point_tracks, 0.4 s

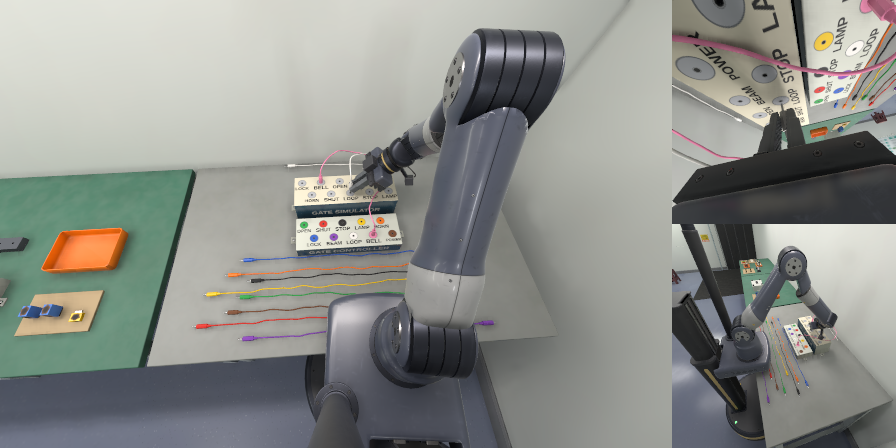R 54 -114 767, -66 39 64, 4 87 -49, 10. Base. Camera 740, 0 -50 -87
0: (384.4, 163.4, 0.690)
1: (352.7, 180.9, 0.774)
2: (353.4, 189.0, 0.760)
base: (0.000, 0.000, 0.000)

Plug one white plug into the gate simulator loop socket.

0: (383.5, 166.0, 0.699)
1: (352.4, 184.3, 0.781)
2: (352.8, 189.7, 0.771)
